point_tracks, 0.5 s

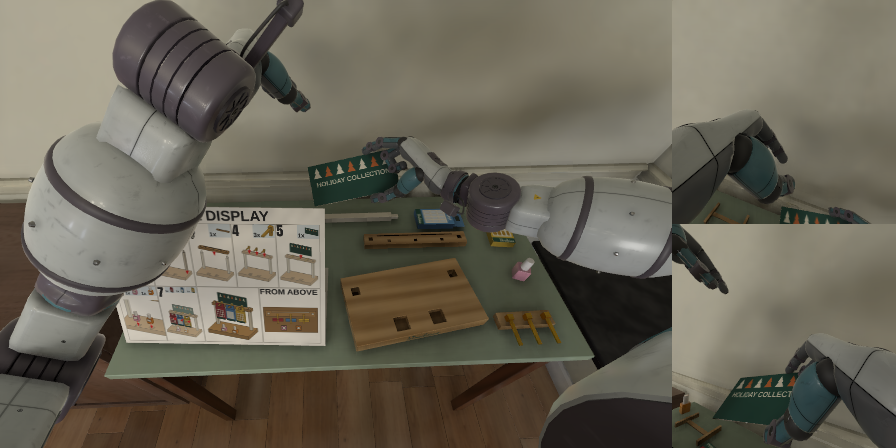R 84 -116 675, -73 15 67, -17 -98 4, 62, tips 22 2 153, 22 112 155, 8 56 78. L -69 -211 486, 47 7 88, 55 76 -35, 11, tips 22 -36 153, 24 -80 154, 9 -55 93. Base. Camera 1430, 0 -65 -76
0: (421.3, 155.3, 0.595)
1: (375.6, 189.4, 0.674)
2: (369.2, 153.9, 0.677)
3: (0.022, 0.002, 0.153)
4: (0.022, 0.112, 0.155)
5: (0.008, 0.056, 0.078)
10: (236.3, 49.8, 0.380)
11: (297.3, 98.6, 0.480)
12: (287.8, 87.0, 0.491)
13: (0.022, -0.036, 0.153)
14: (0.024, -0.080, 0.154)
15: (0.009, -0.055, 0.093)
base: (0.000, 0.000, 0.000)

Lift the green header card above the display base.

0: (447.3, 156.7, 0.562)
1: (395.7, 183.5, 0.650)
2: (389.9, 152.7, 0.641)
3: (0.021, 0.012, 0.155)
4: (0.022, 0.101, 0.155)
5: (0.008, 0.056, 0.079)
10: (263.5, 55.0, 0.393)
11: (323.1, 109.2, 0.481)
12: (314.7, 99.4, 0.497)
14: (0.024, -0.080, 0.155)
